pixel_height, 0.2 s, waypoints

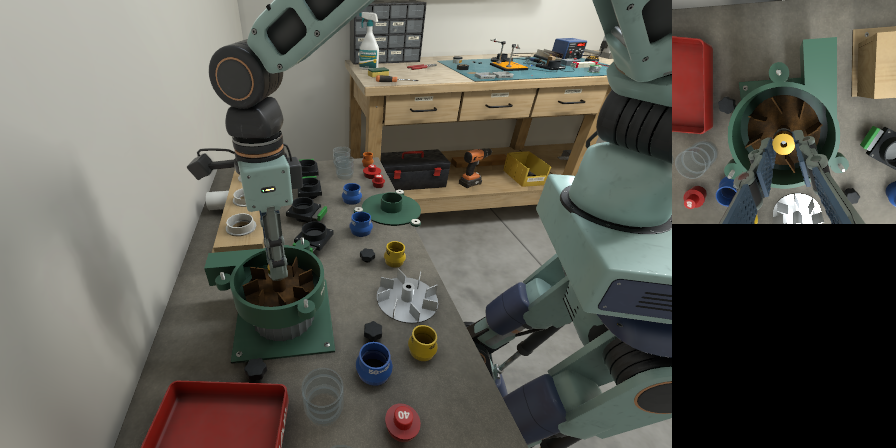R -102 366 429, 0 100 -1, -30 1 95, 26. Base. Camera 505, -1 57 82, 100 2 0

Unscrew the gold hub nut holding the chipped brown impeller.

R275258140500446500474 B500500500
